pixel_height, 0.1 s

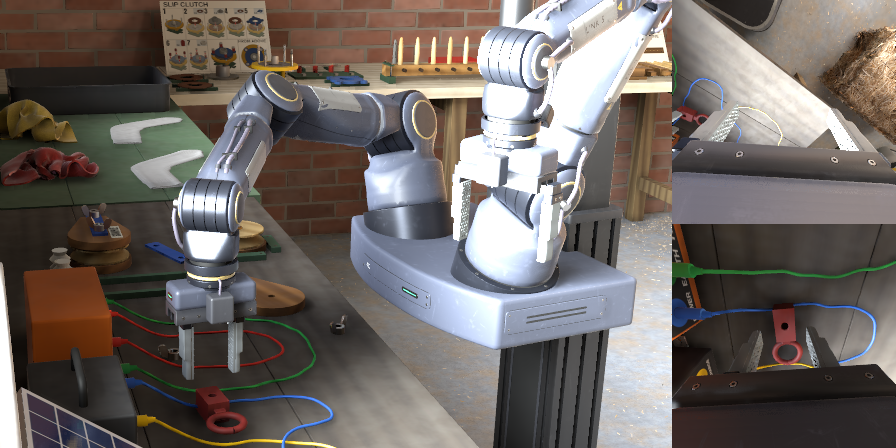R -148 622 1384, 0 100 0, 90 0 43, 54. L 216 409 1306, 0 100 0, 76 0 -65, 110. Base. Camera 695, 1 29 96, 100 -3 0

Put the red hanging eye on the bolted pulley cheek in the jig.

R210368069 L501239286
